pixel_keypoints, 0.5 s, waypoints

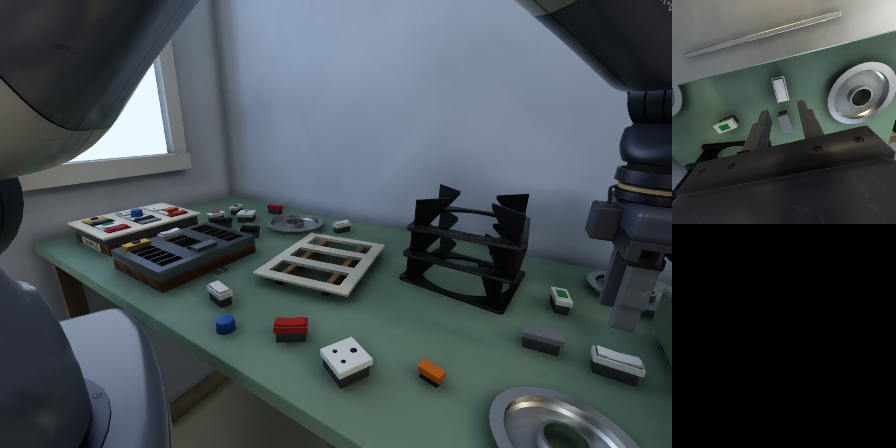R 312 92 351, -1 95 32, -48 27 -83, 40. Base. Camera 1085, 1 -95 -32

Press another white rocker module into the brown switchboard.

R825510512784639508795683516 B500500500
